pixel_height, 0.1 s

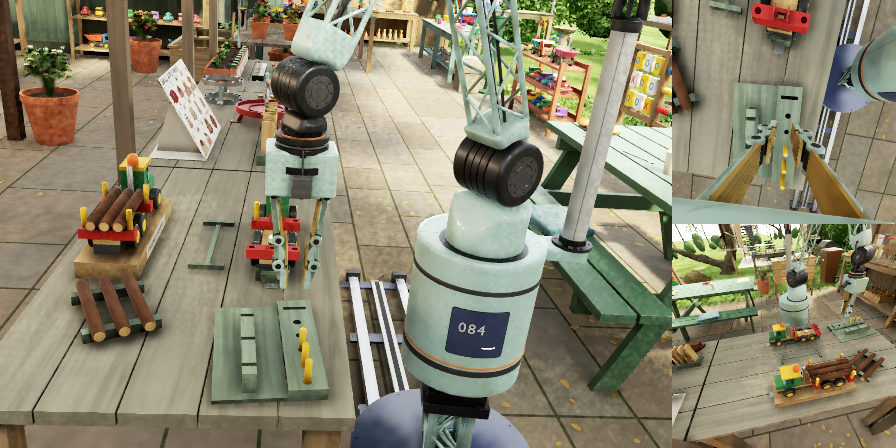R -34 533 992, 0 100 1, 100 0 10, 28. Base. Camera 667, 3 40 92, 100 -7 0

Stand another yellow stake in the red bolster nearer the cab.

R294272135499500500500 B535504527
